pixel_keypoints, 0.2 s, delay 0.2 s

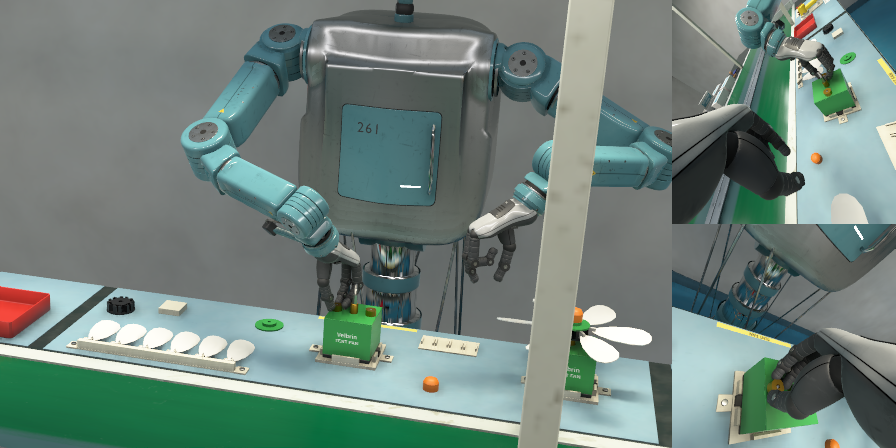R 1 143 1852, -5 95 30, 73 -17 66, 11, tips 15 34 123, 23 60 124, 5 59 124. L 257 86 1730, -5 95 30, 97 -3 25, 16, tips 15 -25 124, 16 -68 125, 7 -44 74. Base. Camera 810, 5 -95 -31

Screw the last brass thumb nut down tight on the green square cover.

R503522500499620496501608504t500498500i500502500m500502500 L655474500657573500641574500t500500500i500500500m500500500
